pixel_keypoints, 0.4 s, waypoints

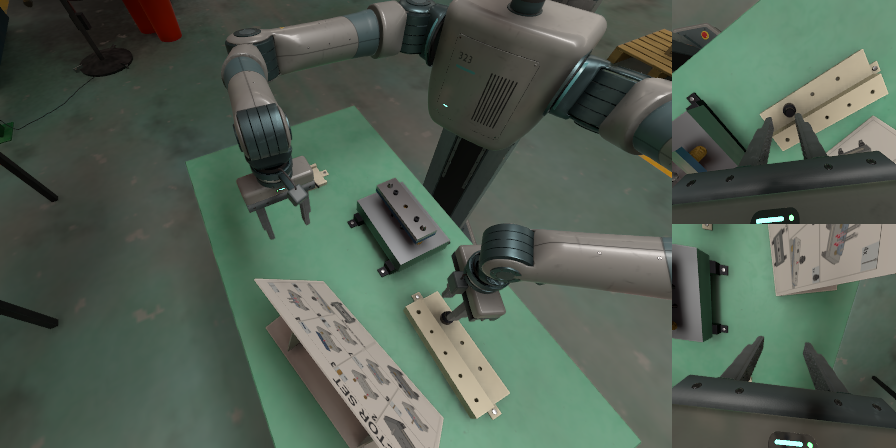R -105 2 660, 1 54 84, -90 38 -23, 72. L 255 179 660, 1 53 85, 4 85 -53, 40. Base. Camera 741, -1 -54 -84

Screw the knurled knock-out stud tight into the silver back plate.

R442449500471489500432512500 L635603507621650506608611505 B500500500
